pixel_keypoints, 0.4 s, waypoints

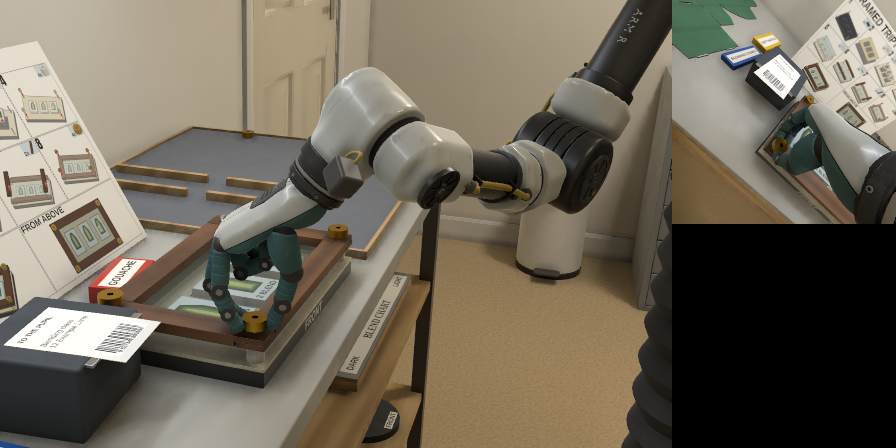R -78 88 790, -2 94 34, -100 -4 5, 18, tips 15 30 124, 24 63 126, 6 62 125, -10 42 56, -22 41 51. Base. Camera 434, 3 -94 -35

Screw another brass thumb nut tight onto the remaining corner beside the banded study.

R417459499424641490413628510t502511497i499495498m500499499r500501499l501500500 B500500500
